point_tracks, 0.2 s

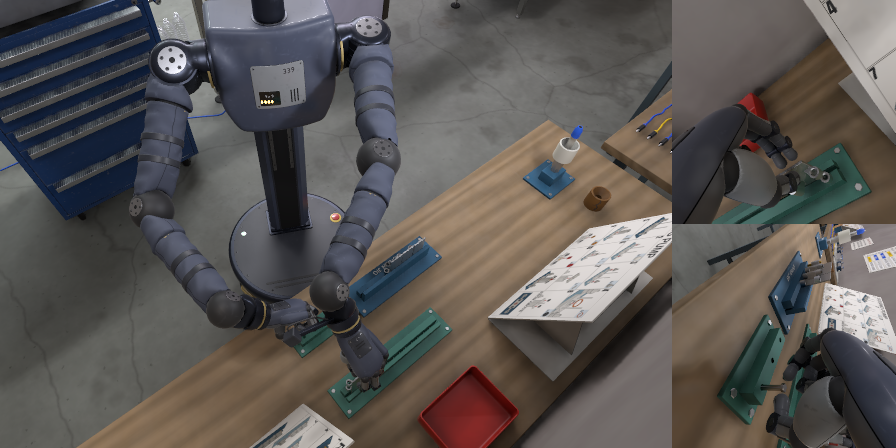R -67 252 1044, 40 77 49, 75 -59 31, 7, tips 18 31 106, 18 63 108, 7 43 74, -10 40 66, -22 39 59. L 47 312 946, 3 60 80, -62 -61 49, 9, tips 15 -35 124, 23 -59 125, 7 -58 125, -10 -40 66, -22 -39 60. Camera 1051, 1 -57 -82
0: (280.6, 297.8, 0.985)
1: (300.5, 338.6, 1.040)
2: (309.6, 330.8, 1.048)
3: (0.018, 0.031, 0.106)
4: (0.018, 0.063, 0.108)
5: (0.007, 0.043, 0.074)
6: (-0.010, 0.040, 0.066)
7: (-0.022, 0.039, 0.059)
10: (358.7, 353.7, 0.851)
11: (353.6, 370.5, 0.954)
12: (362.9, 381.5, 0.939)
13: (0.015, -0.035, 0.124)
14: (0.023, -0.059, 0.125)
15: (0.007, -0.058, 0.125)
16: (-0.010, -0.040, 0.066)
17: (-0.022, -0.039, 0.060)

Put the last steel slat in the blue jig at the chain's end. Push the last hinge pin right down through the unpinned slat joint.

0: (281.1, 298.5, 0.990)
1: (301.9, 338.2, 1.046)
2: (308.8, 332.2, 1.052)
3: (0.018, 0.035, 0.106)
4: (0.018, 0.058, 0.108)
5: (0.007, 0.044, 0.074)
7: (-0.021, 0.039, 0.059)
10: (358.7, 354.5, 0.856)
11: (354.7, 372.5, 0.957)
12: (361.7, 380.8, 0.946)
13: (0.015, -0.039, 0.124)
14: (0.023, -0.056, 0.125)
15: (0.007, -0.054, 0.125)
17: (-0.021, -0.039, 0.060)
